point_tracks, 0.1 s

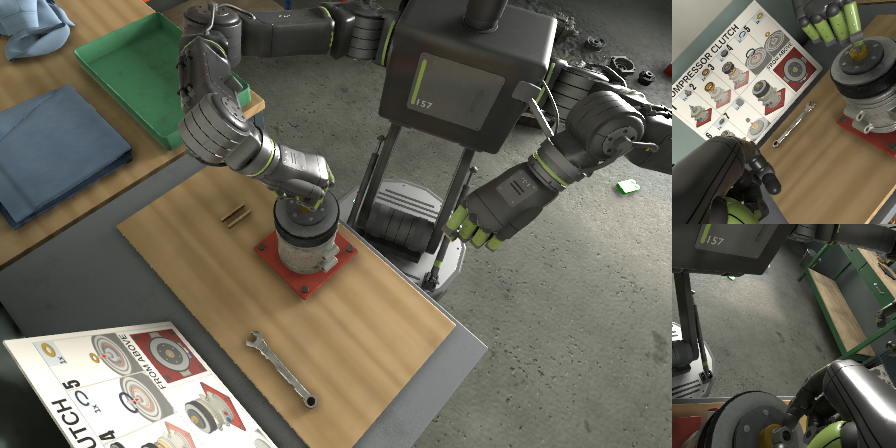R -54 -43 704, -4 50 87, 99 -12 12, 4, tips 18 33 107, 18 59 108, 6 44 65, -10 42 57, -22 41 52. L 204 9 653, -8 50 86, 88 -38 30, 21, tips 16 -22 106, 17 -72 108, 6 -44 74, -10 -40 66, -21 -39 59. Camera 799, 7 -50 -86
0: (300.2, 149.5, 0.600)
1: (294.9, 197.5, 0.703)
2: (309.4, 195.9, 0.706)
3: (0.018, 0.033, 0.107)
4: (0.018, 0.059, 0.108)
5: (0.006, 0.044, 0.065)
6: (-0.010, 0.042, 0.057)
7: (-0.022, 0.041, 0.052)
10: (501.5, 183.4, 0.549)
11: (479.5, 224.0, 0.659)
12: (458.4, 234.3, 0.646)
13: (0.016, -0.022, 0.106)
14: (0.017, -0.072, 0.108)
15: (0.006, -0.044, 0.074)
16: (-0.010, -0.040, 0.066)
17: (-0.021, -0.039, 0.059)

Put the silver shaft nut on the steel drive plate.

0: (303.6, 150.8, 0.598)
1: (298.5, 198.9, 0.701)
2: (310.7, 197.5, 0.703)
3: (0.018, 0.036, 0.105)
4: (0.019, 0.054, 0.105)
6: (-0.010, 0.043, 0.057)
7: (-0.021, 0.041, 0.052)
10: (501.4, 183.5, 0.549)
11: (479.6, 224.0, 0.659)
12: (458.1, 234.5, 0.646)
13: (0.016, -0.021, 0.106)
14: (0.017, -0.073, 0.108)
15: (0.006, -0.044, 0.073)
17: (-0.022, -0.039, 0.059)
